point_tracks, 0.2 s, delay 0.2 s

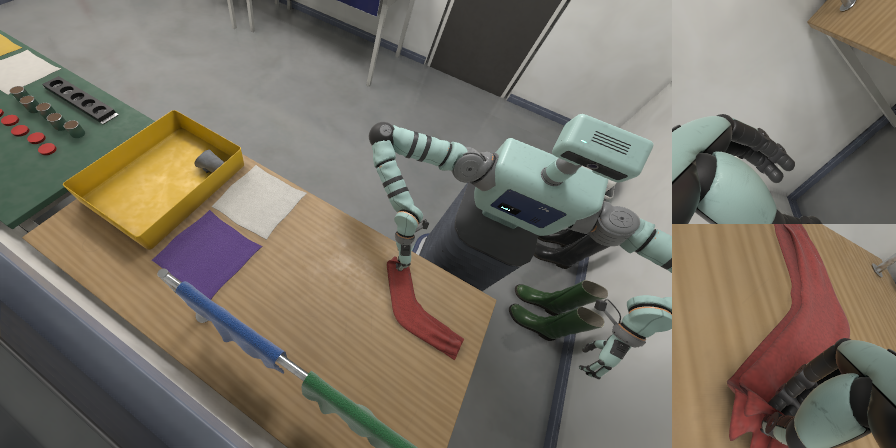R 233 139 1130, -10 40 91, 3 92 -40, 0, tips 12 34 103, 15 47 104, 3 47 104. L 694 375 863, -10 51 85, 46 -74 50, 40, tips 13 -13 104, 18 -66 105, 3 -66 105. Base. Camera 1832, 10 -52 -85
0: (409.5, 250.9, 1.021)
1: (398.6, 258.6, 1.134)
2: (399.2, 264.0, 1.126)
3: (0.012, 0.034, 0.103)
4: (0.015, 0.047, 0.104)
5: (0.003, 0.047, 0.104)
10: (623.1, 351.0, 0.761)
11: (585.2, 347.8, 0.878)
12: (583.9, 368.4, 0.848)
13: (0.013, -0.013, 0.104)
14: (0.018, -0.066, 0.105)
15: (0.003, -0.066, 0.105)
base: (0.000, 0.000, 0.000)

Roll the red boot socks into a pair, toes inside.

0: (411.4, 260.6, 1.001)
1: (400.0, 258.4, 1.121)
2: (400.1, 263.9, 1.118)
3: (0.016, 0.059, 0.090)
4: (0.017, 0.030, 0.096)
5: (0.004, 0.038, 0.100)
10: (623.1, 351.1, 0.761)
11: (585.1, 347.9, 0.878)
12: (583.9, 368.6, 0.848)
